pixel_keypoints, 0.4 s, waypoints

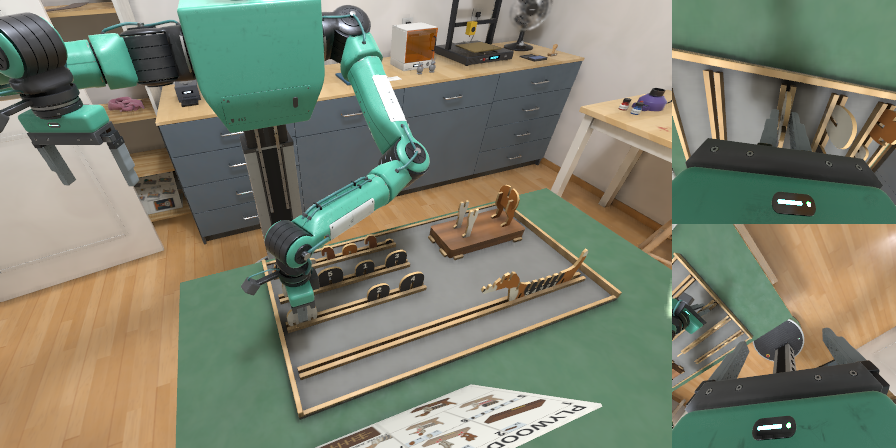R -417 -82 586, 3 77 64, -100 -2 8, 110. L -78 197 750, 4 77 64, -33 -59 74, 17. Base. Camera 687, -3 -77 -64

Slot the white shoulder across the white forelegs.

R225329500 L459576503464624495466635511 B500500500
